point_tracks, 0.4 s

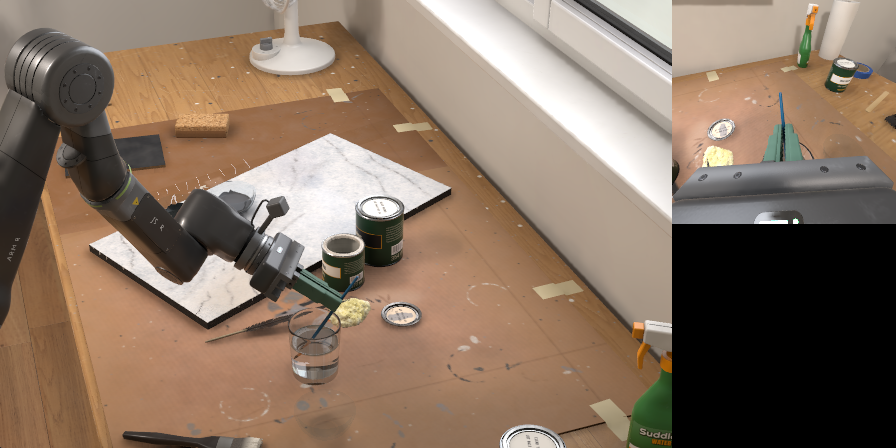R -5 113 1657, 84 53 9, -15 40 -90, 4. Camera 1098, -1 -85 -53
0: (262.8, 256.4, 1.646)
1: (333.0, 295.4, 1.668)
2: (330.5, 302.7, 1.647)

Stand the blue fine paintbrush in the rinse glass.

0: (263.6, 265.3, 1.654)
1: (333.2, 304.6, 1.674)
2: (331.1, 311.0, 1.656)
